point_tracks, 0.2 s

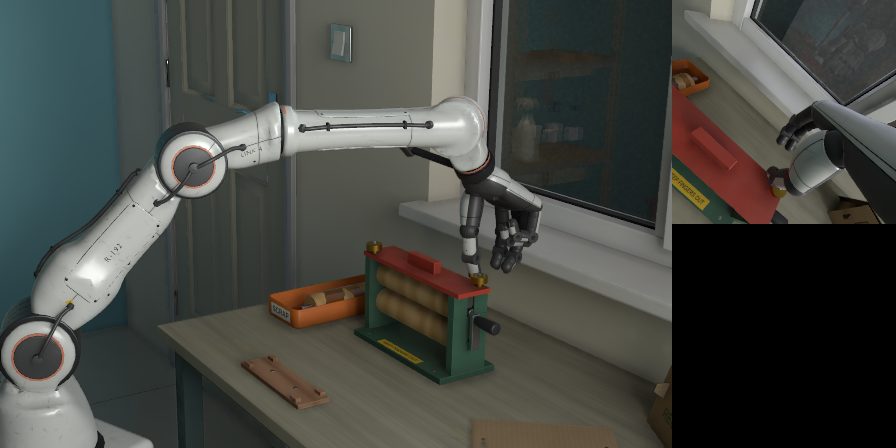R 264 68 1755, -2 96 26, 73 -17 66, 46, tips 26 33 176, 33 101 178, 9 100 178, -14 57 94, -30 55 84. Base. Camera 1485, 1 -96 -27
0: (492.6, 195.0, 1.723)
1: (476.2, 266.5, 1.733)
2: (500.3, 259.1, 1.776)
3: (0.026, 0.033, 0.176)
4: (0.033, 0.101, 0.178)
5: (0.009, 0.100, 0.178)
6: (-0.014, 0.057, 0.094)
7: (-0.030, 0.055, 0.084)
base: (0.000, 0.000, 0.000)

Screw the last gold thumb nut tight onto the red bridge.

0: (502.0, 196.5, 1.715)
1: (487.4, 268.3, 1.726)
2: (508.5, 260.5, 1.769)
3: (0.021, 0.037, 0.175)
7: (-0.031, 0.055, 0.084)
